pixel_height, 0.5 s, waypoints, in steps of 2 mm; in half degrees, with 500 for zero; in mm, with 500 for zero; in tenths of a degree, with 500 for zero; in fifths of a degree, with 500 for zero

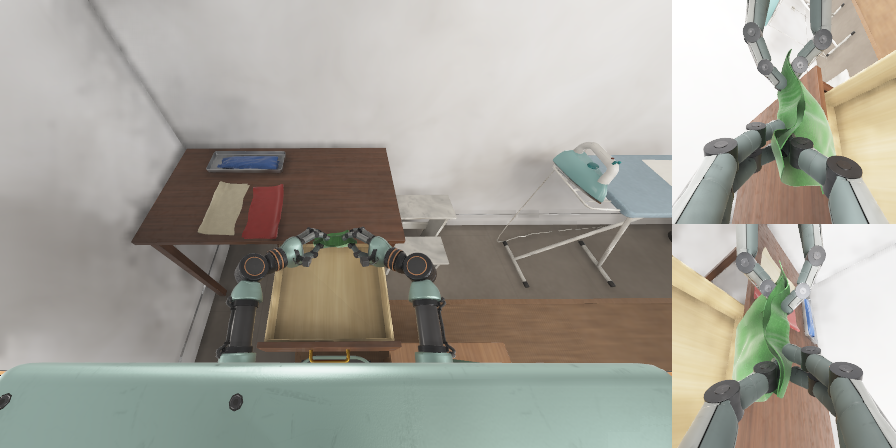R 41 606 364, -71 37 59, -1 -85 53, 0, tips 0 -4 146, 12 6 148, -12 11 145. L -42 607 363, 71 37 60, 0 85 -53, 0, tips 0 3 146, 12 -7 148, -12 -9 145. Base. Head 0 55. Camera 1601, 0 82 57, 100 0 0

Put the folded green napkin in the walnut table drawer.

R349276487500498501500t500516491i500484492m500492496 L320276487501502498500t500483490i500516493m500509496 B500500500 E500500
